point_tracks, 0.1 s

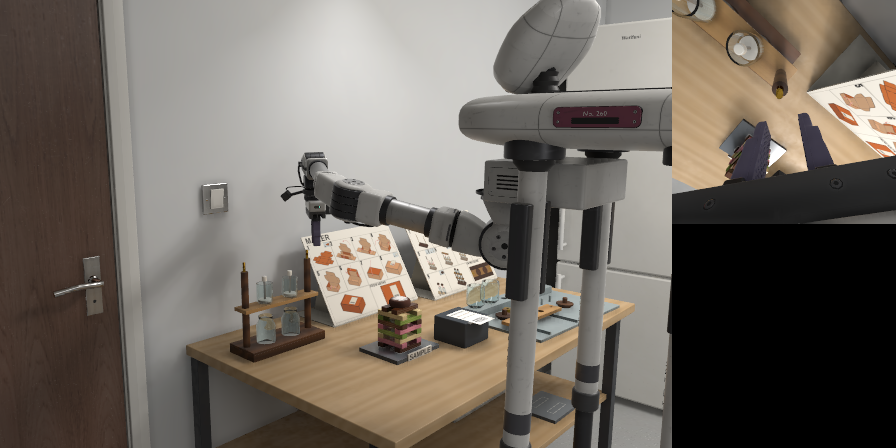R -58 48 1799, 2 98 18, -14 -17 97, 31. Base. Camera 1419, -1 -99 -17
0: (314.1, 198.6, 1.778)
1: (316.0, 241.2, 1.774)
2: (314.1, 237.7, 1.824)
base: (0.000, 0.000, 0.000)

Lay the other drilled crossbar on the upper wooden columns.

0: (331.6, 194.6, 1.781)
1: (334.0, 237.0, 1.777)
2: (330.9, 233.7, 1.827)
